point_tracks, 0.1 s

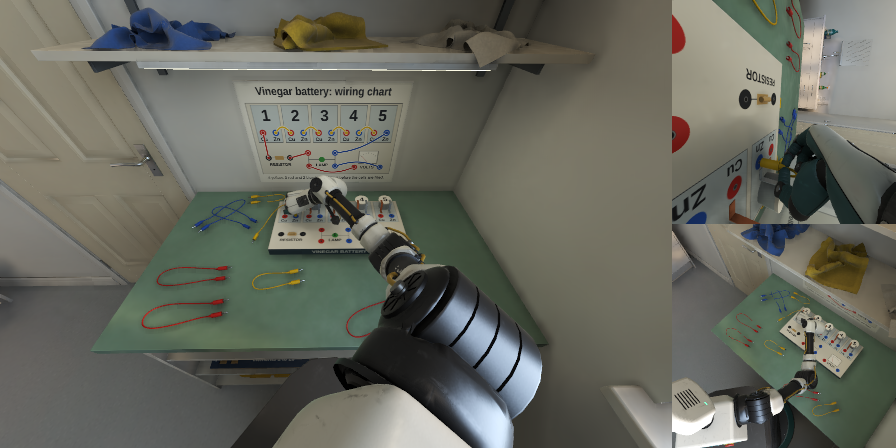R -168 -62 876, -39 0 92, -86 36 -36, 0, tips 17 39 105, 19 53 107, 7 44 66, -10 40 59, -21 41 53. Base. Head -50 45. Camera 1504, 1 -70 -71
0: (299.5, 205.0, 0.766)
1: (294.4, 206.4, 0.880)
2: (289.7, 208.1, 0.873)
3: (0.017, 0.039, 0.105)
4: (0.019, 0.053, 0.107)
5: (0.007, 0.044, 0.066)
6: (-0.010, 0.040, 0.059)
7: (-0.021, 0.041, 0.053)
base: (0.000, 0.000, 0.000)
head: (-0.881, 0.785)

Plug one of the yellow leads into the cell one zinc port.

0: (300.5, 208.5, 0.775)
1: (295.6, 209.8, 0.889)
2: (290.9, 211.5, 0.882)
3: (0.021, 0.060, 0.090)
4: (0.024, 0.031, 0.090)
5: (0.007, 0.044, 0.064)
6: (-0.010, 0.041, 0.057)
7: (-0.021, 0.041, 0.052)
